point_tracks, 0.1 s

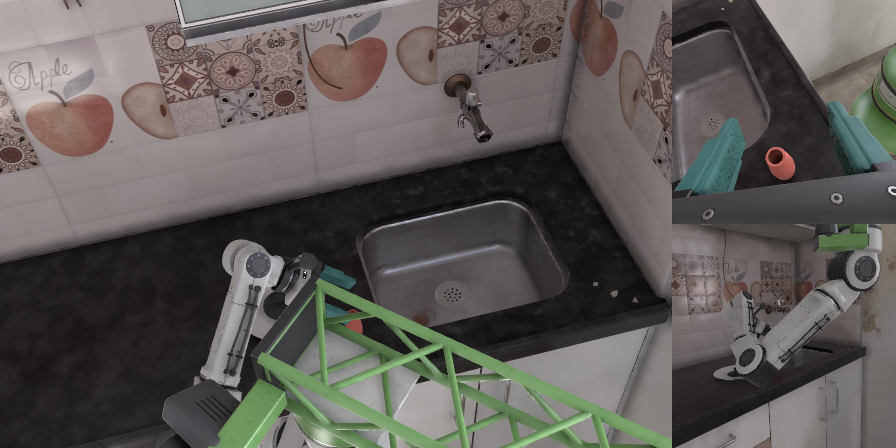R 21 151 1641, 87 37 34, -7 76 -65, 75. Camera 2326, -7 -65 -75
0: (292.1, 278.0, 1.600)
1: (346.9, 279.6, 1.672)
2: (344.0, 318.7, 1.610)

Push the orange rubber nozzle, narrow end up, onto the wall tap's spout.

0: (270.9, 288.2, 1.640)
1: (326.9, 284.0, 1.707)
2: (325.8, 322.6, 1.645)
